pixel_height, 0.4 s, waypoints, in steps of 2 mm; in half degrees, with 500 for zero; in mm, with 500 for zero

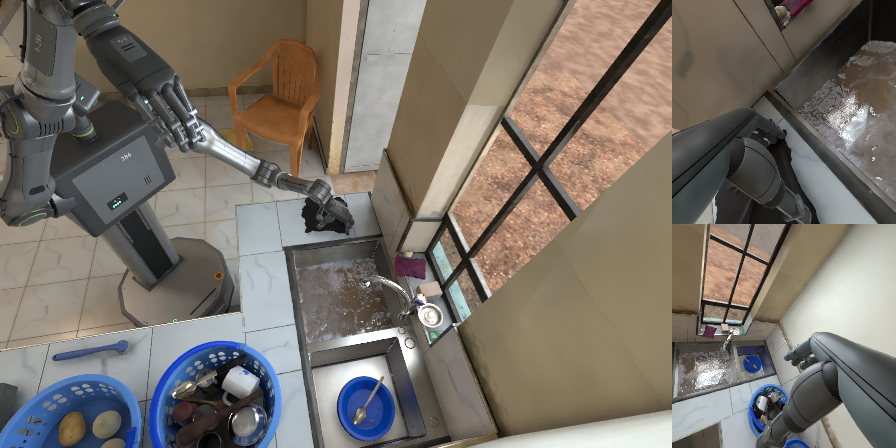R -273 444 532, 0 100 0, 84 0 -55, 114, tips 18 -13 147, 25 124 148, 5 125 149, -15 125 145, -33 123 122. L 96 1275 884, -17 99 3, -99 -17 -2, 111, tips 18 8 148, 25 -120 149, 4 -121 149, -15 -121 145, -32 -116 126. Camera 2103, 7 81 58, 100 -8 0

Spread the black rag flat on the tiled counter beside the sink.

R171121830500500500500 L335221439501501502501t500500500i500500499m500500500r500500500l499497498
